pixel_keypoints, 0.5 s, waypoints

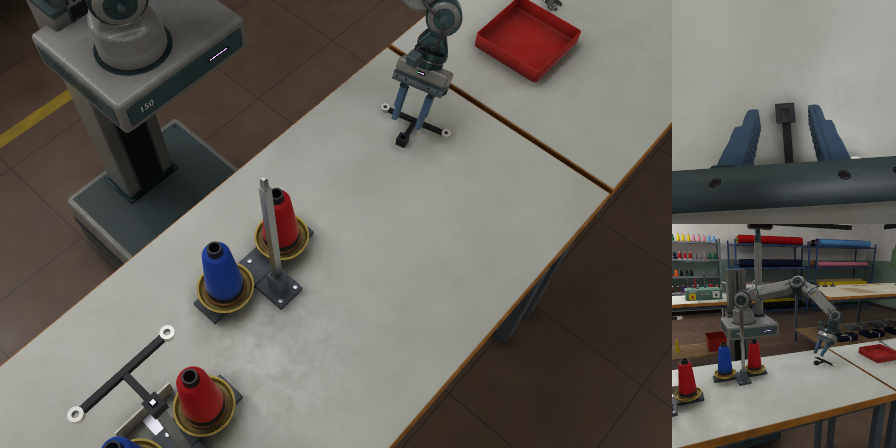R 152 -223 1528, -27 84 47, -87 -42 25, 43. Base. Camera 1264, 0 -51 -86

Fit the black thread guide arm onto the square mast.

R583294523 B500500500
